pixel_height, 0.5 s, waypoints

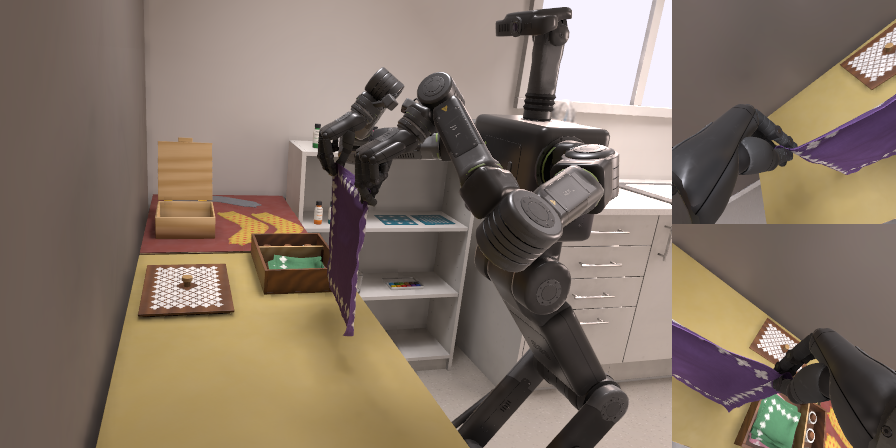R 12 234 1253, -3 100 -1, -97 -3 -25, 0, tips 15 41 125, 24 49 125, 7 50 127, -10 43 56, -22 42 51. L 81 234 992, -4 100 -1, 97 4 25, 0, tips 15 -48 124, 26 -53 127, 3 -43 124, -10 -43 56, -22 -42 51. Base. Camera 587, 2 28 96, 100 -7 0

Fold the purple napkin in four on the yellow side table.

R315202272500500500501t502519492i496491496m498488493r500500500l500500500 L347238272500500500501t502483493i495514494m501505497r500500500l501501501
